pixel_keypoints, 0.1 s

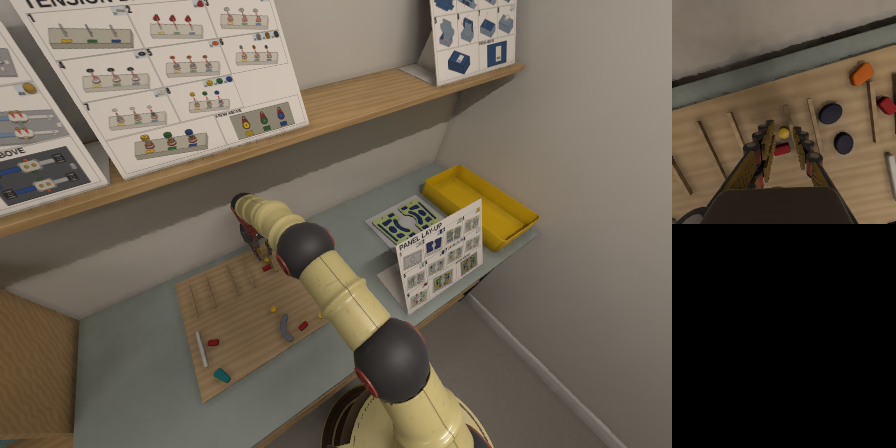R -296 117 995, 0 64 77, 94 -25 21, 29. Base. Camera 903, 1 -64 -77

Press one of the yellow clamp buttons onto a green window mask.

R422520501423548501435542501 B500500500
